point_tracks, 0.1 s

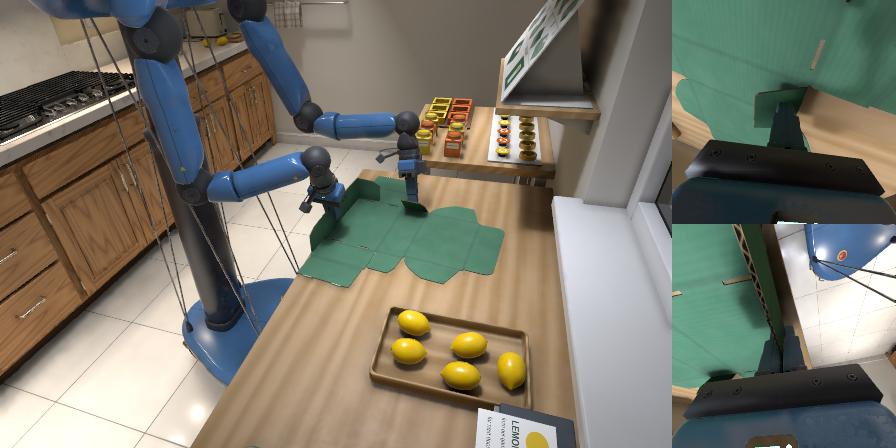R -6 -29 1265, 20 59 78, -90 -21 39, 7. L 233 -75 1303, 12 97 23, 41 -26 87, 0. Base. Camera 728, -6 -83 -56
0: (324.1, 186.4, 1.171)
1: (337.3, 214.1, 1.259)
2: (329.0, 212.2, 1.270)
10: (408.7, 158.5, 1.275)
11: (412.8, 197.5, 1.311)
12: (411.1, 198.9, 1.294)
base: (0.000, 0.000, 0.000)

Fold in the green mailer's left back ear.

0: (324.8, 186.5, 1.171)
1: (336.5, 214.2, 1.261)
2: (330.2, 212.8, 1.269)
10: (405.6, 166.9, 1.260)
11: (411.2, 204.6, 1.306)
12: (409.2, 206.9, 1.289)
